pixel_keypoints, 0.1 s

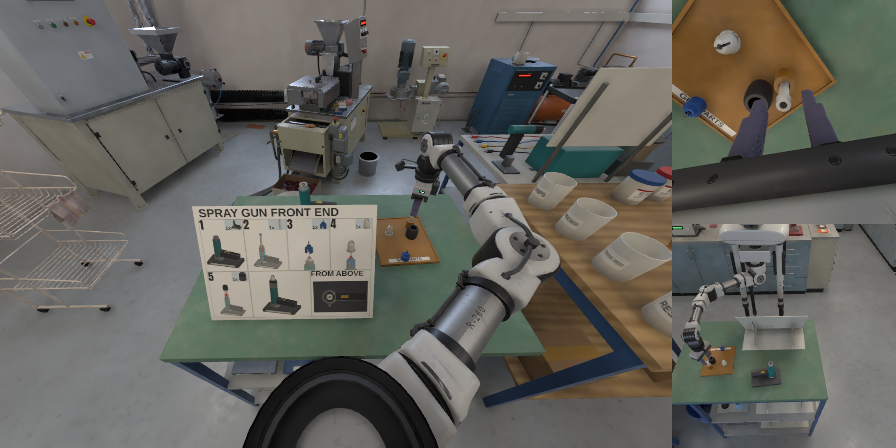R 267 -52 756, -1 72 70, 39 -64 66, 36. Base. Camera 594, 0 -71 -70

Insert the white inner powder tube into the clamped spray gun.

R588431503576484503579470503 B500500500
